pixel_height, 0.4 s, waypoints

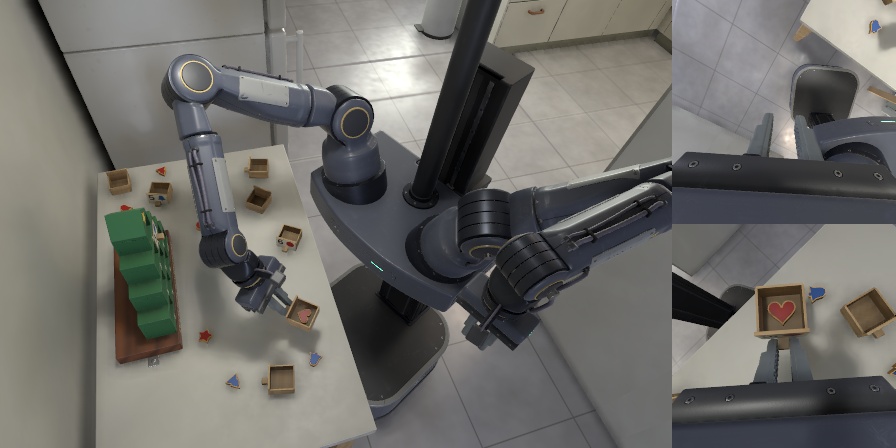R -51 917 459, 50 86 -9, -37 12 -92, 13. L 288 718 316, 0 100 0, -68 0 73, 25. Base. Camera 1012, 5 80 60, 100 -7 0

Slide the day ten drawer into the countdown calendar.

R277302101499550501495 L476335294 B500500500
